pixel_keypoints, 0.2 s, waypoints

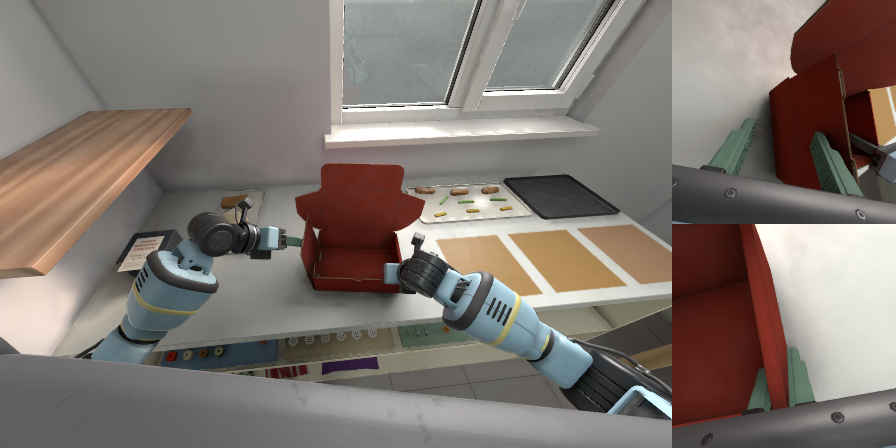R 175 146 641, 2 24 97, 100 4 -2, 9. L -118 52 599, 57 16 80, 82 -10 -57, 59. Base. Head 5 46. Camera 586, 0 -70 -72

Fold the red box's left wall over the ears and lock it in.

R571578519556578515563579515 L418520498469526493445528502 B500500500 E500499
